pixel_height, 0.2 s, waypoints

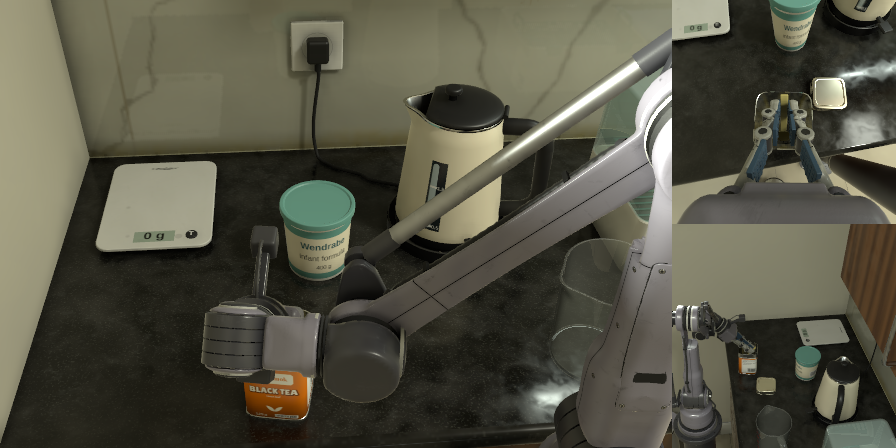R -59 599 551, 7 70 71, 99 1 -10, 9. Camera 714, 1 63 77, 100 -1 0

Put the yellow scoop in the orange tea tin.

R277333103499500500497
